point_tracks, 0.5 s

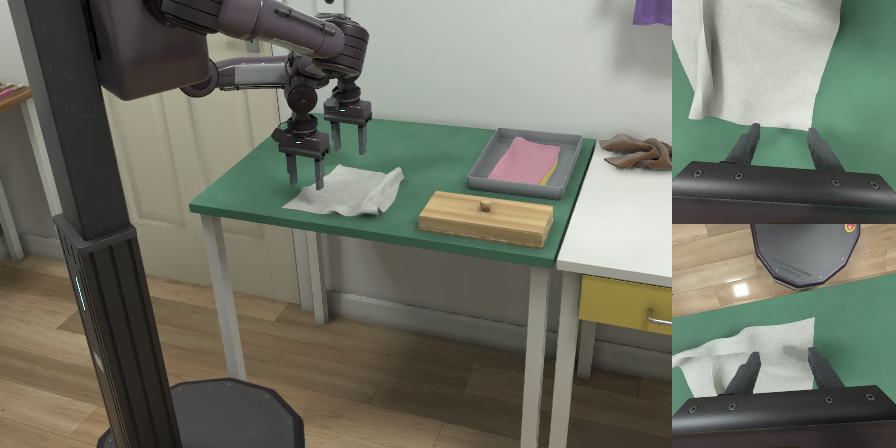R -69 -99 1826, 4 88 47, -87 -19 45, 60. L 35 -192 1960, 7 87 48, -87 -18 45, 60. Base. Camera 862, -7 -87 -49
0: (302.2, 132.0, 1.770)
1: (320.4, 183.3, 1.808)
2: (290.9, 177.5, 1.844)
10: (346.0, 100.8, 1.902)
11: (334.9, 144.1, 1.978)
12: (363.1, 148.5, 1.942)
base: (0.000, 0.000, 0.000)

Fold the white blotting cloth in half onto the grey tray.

0: (298.7, 131.2, 1.770)
1: (317.4, 182.4, 1.807)
2: (288.0, 176.8, 1.844)
10: (343.0, 100.1, 1.902)
11: (332.4, 143.4, 1.978)
12: (360.5, 147.7, 1.942)
base: (-0.001, 0.001, 0.001)
